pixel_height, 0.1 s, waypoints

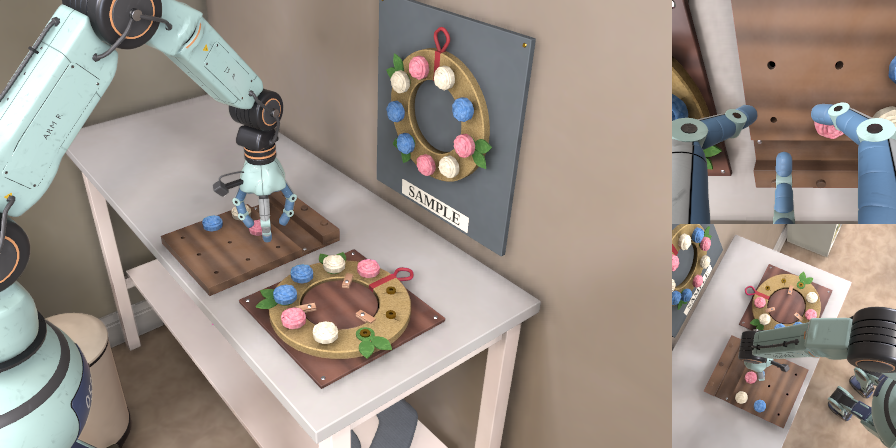R -153 738 1130, 0 100 -1, -10 1 99, 59, tips 0 -37 146, 33 19 147, -32 19 147. Base. Camera 790, -1 55 84, 100 2 0

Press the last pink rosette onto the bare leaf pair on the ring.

R258216040501500500501t500500499i500500500m500500500 B500500500
